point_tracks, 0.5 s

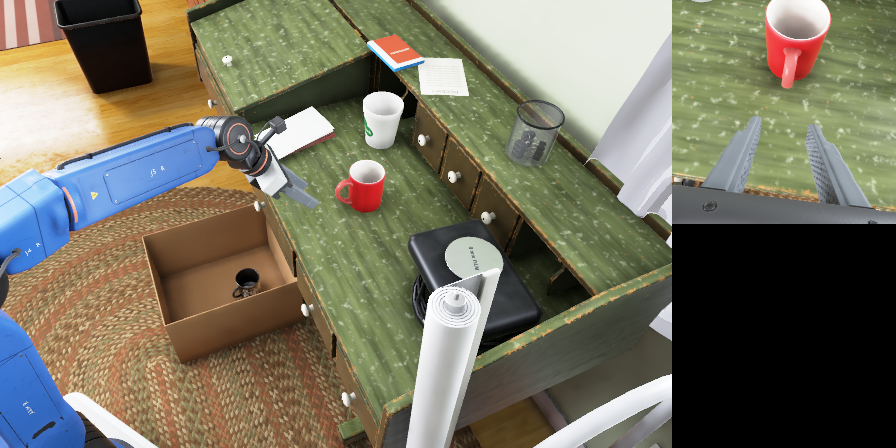R -67 -68 1202, 52 33 78, 42 70 -58, 50. Camera 1732, 2 -66 -75
0: (272.6, 171.2, 1.108)
1: (299.3, 182.9, 1.222)
2: (311.3, 203.3, 1.182)

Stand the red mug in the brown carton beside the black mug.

0: (280.0, 166.3, 1.115)
1: (306.9, 180.0, 1.227)
2: (317.6, 200.5, 1.186)
